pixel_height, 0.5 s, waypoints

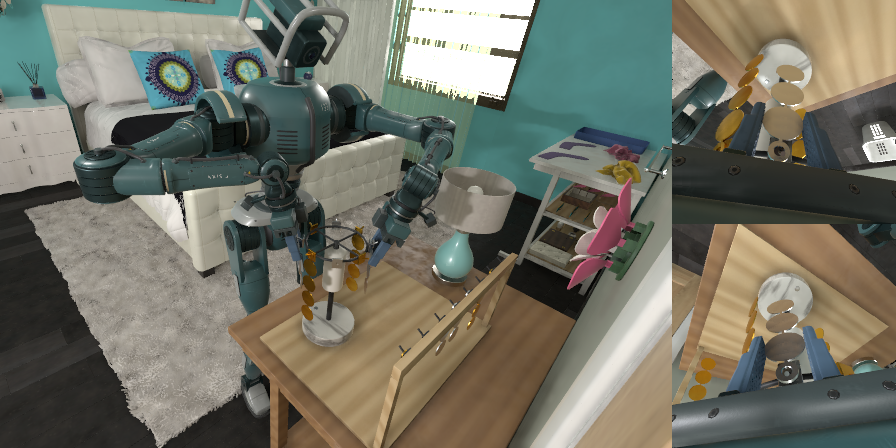R -49 492 697, 28 96 1, -1 -1 100, 41. L 132 494 700, -35 94 -1, 1 -1 -100, 41. Base. Camera 750, 4 51 86, 100 -9 0

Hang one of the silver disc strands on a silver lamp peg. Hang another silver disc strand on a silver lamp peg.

R296248258500500502494 L372254256500500500494 B500500500
